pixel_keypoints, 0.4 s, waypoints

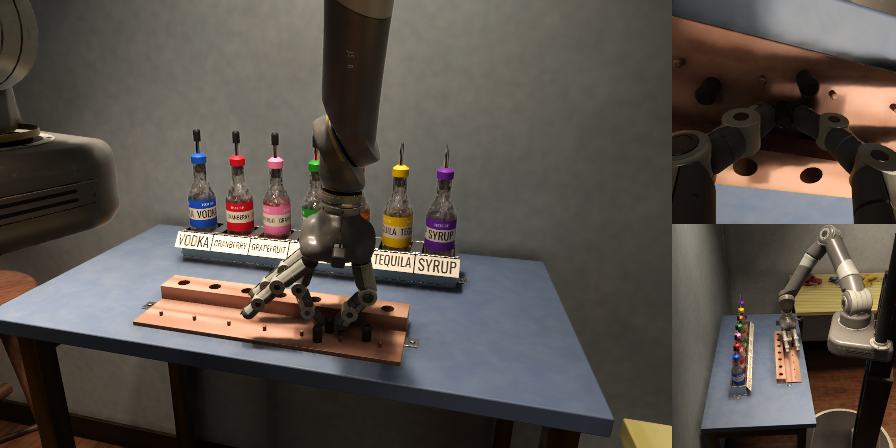R -9 145 739, -9 94 31, -100 -10 1, 11, tips 0 -19 176, 30 123 158, 0 16 178, -30 124 158. Camera 406, 1 -95 -31

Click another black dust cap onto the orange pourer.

R500518494500626495487624495t500507497i500488510m500489496r500487510
